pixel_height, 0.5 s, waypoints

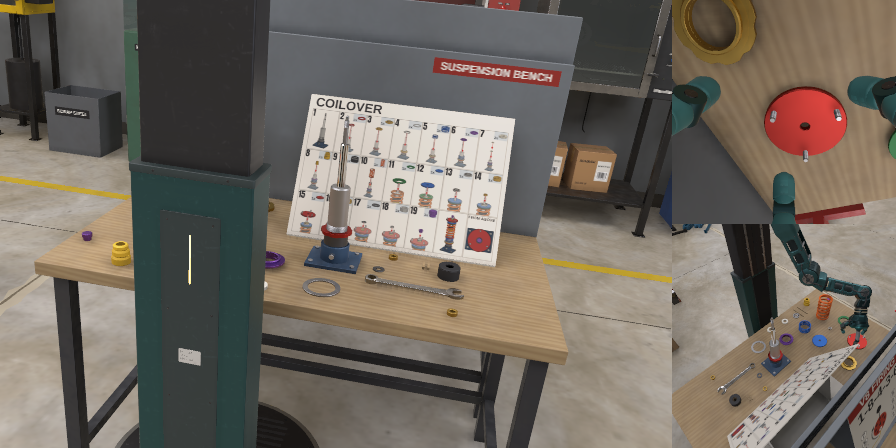R -260 568 1759, 1 100 7, -89 4 -45, 97, tips 0 -57 153, 49 28 153, -49 28 153. Base. Camera 692, 3 37 93, 100 -9 0

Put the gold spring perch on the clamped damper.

R227180089500500500501t500500500i500500500m500500500 B500500500
